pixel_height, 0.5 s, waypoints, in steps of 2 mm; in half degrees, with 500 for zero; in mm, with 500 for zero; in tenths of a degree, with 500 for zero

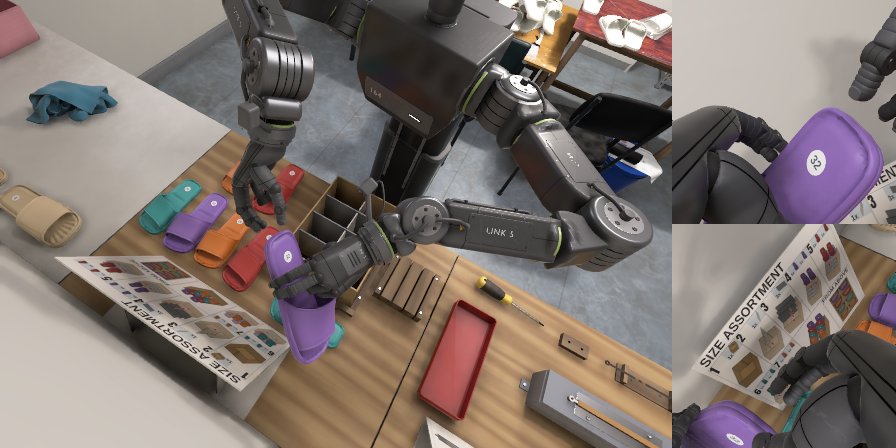R -50 443 263, 40 60 -69, -76 64 12, 30, tips 13 18 105, 20 61 105, 5 61 105, -8 34 56, -18 33 51. L -10 491 200, -68 74 0, 52 48 71, 69, tips 13 1 105, 19 -80 105, 6 -81 105, -8 -34 48, -18 -34 43. Base. Camera 1690, 9 86 51, 99 -11 0

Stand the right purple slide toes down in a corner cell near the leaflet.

R280246611504504505484t500508500i500493500m500493500l500500500 L294274599500500500485t499483500i500508501m499509500r500500500l500499500 B500500500
